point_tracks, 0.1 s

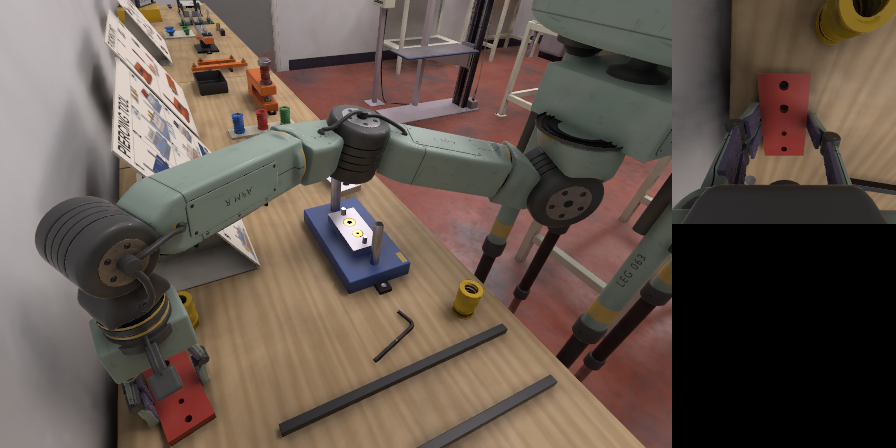R -205 208 456, -3 77 64, 80 -36 48, 56. Base. Camera 477, 3 -77 -64
0: (145.3, 331.4, 0.380)
1: (142.7, 403.9, 0.439)
2: (203.1, 369.6, 0.474)
base: (0.000, 0.000, 0.000)

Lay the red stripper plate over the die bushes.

0: (144.5, 329.7, 0.378)
1: (147.3, 399.7, 0.440)
2: (198.0, 371.1, 0.470)
